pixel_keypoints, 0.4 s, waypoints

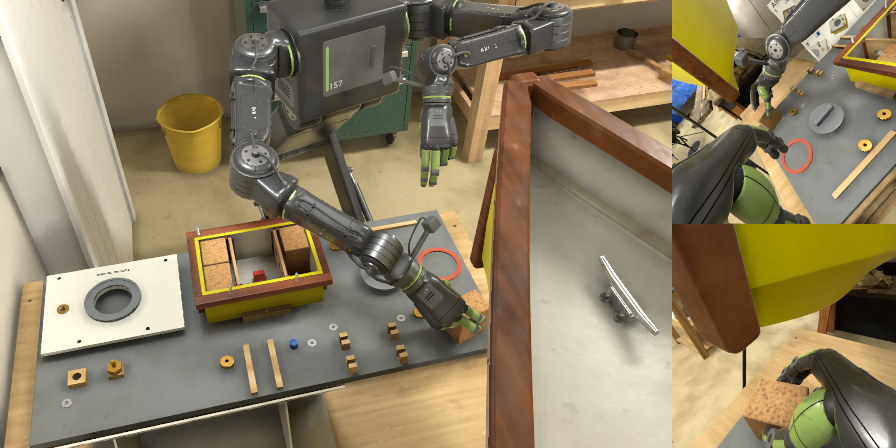R 256 166 1276, 58 30 76, 49 61 -62, 48, tips 15 14 124, 23 76 126, 7 77 125, -10 40 58, -21 40 53. L 195 -123 1419, -1 72 69, 0 -69 72, 78, tips 15 0 125, 24 -93 126, 7 -93 125, -10 -40 66, -21 -39 60. Base. Camera 1095, 1 -71 -70

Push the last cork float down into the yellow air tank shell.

R584589479606597477622625484t501520497i499491499m500489498r499502498l500501499 L594346500586392502591438498t500500500i500500500m500500500r500500500l500500500 B500500500
